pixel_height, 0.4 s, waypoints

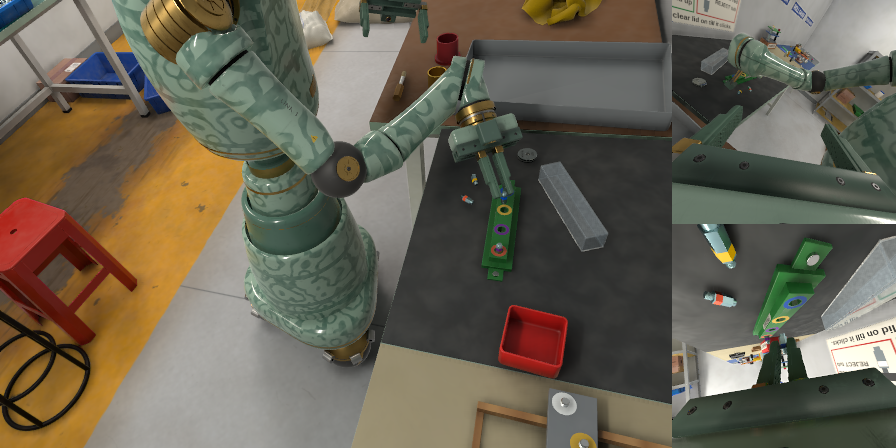R 176 619 587, 17 56 -81, 98 -4 18, 10. L 33 483 933, -3 28 -96, -95 -31 -6, 110. Base. Camera 682, -14 74 66, 98 18 0

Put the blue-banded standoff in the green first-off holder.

R502192053498499504497 L394031200 B500500500
